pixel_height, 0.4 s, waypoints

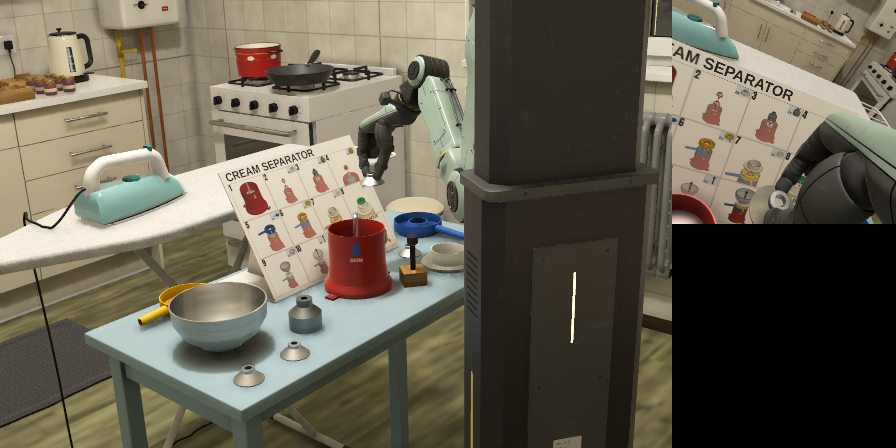R 57 492 1820, -17 98 -10, -55 -1 83, 8, tips 20 37 148, 21 75 150, 8 54 76, -14 52 68. Base. Camera 723, -2 32 95, 100 5 0

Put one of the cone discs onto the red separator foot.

R354194208498491500492t500509498i501490497m500500500r500499501 B500500500
